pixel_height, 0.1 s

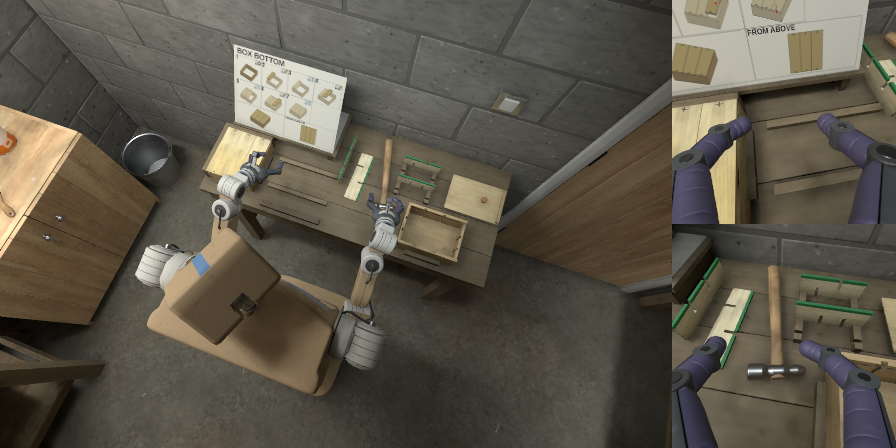R 170 1229 496, 17 57 80, 98 0 -21, 66, tips 0 -61 146, 0 22 147. L -242 1218 648, 39 57 72, 88 0 -47, 59, tips 0 38 146, 0 -38 146. Base. Camera 1385, -1 95 31, 100 1 0

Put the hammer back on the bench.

R387198156500500500495t500500500i500494500 L271158166500500500501t500500500i500500500 B500500500
